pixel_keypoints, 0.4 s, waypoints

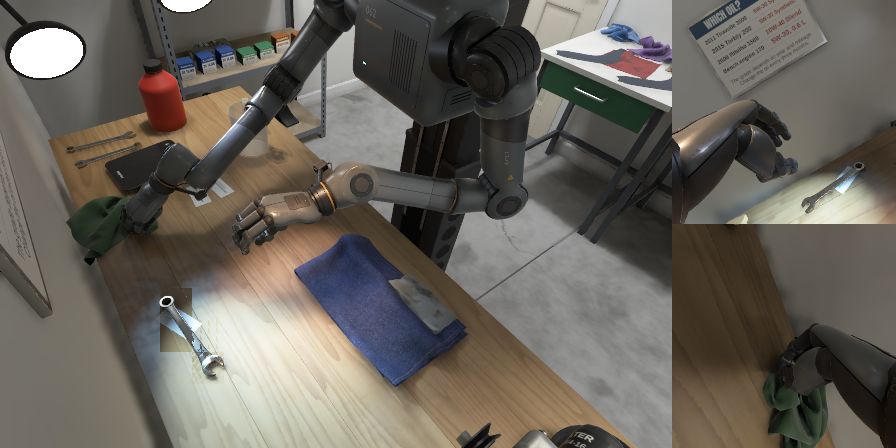R -504 10 1101, -40 49 77, -55 55 -63, 0, tips 17 50 119, 24 56 124, 6 58 125, -13 53 121. L -158 26 781, -62 67 41, 64 14 75, 30, tips 17 -24 124, 26 -70 125, 6 -70 124, -15 -70 121. Base. Camera 829, 3 -70 -71

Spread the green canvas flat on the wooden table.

R307445469310484470303491470t501505498i499492497m500494497r500499500 L452452500426521503403517497t500500500i500500500m500500500r500500500 B500500500
